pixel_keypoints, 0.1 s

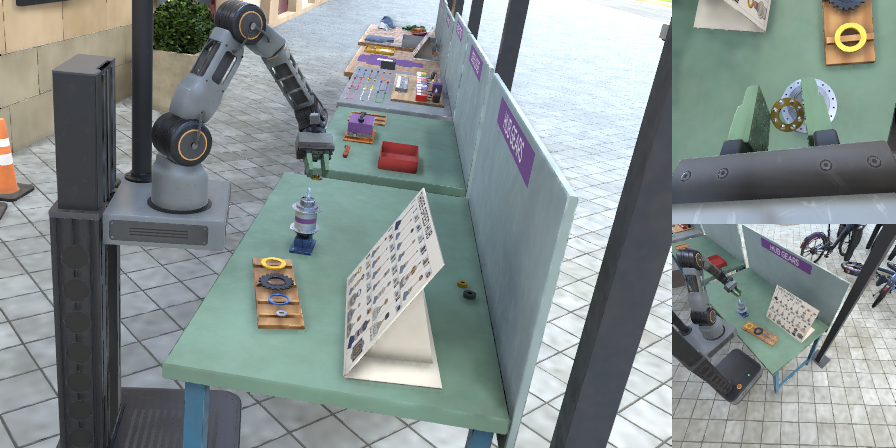R -48 -142 1806, 12 87 -47, -96 -1 -26, 31. Base. Camera 1617, 11 -92 -37

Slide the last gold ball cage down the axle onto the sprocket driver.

R469363504481419503465418504
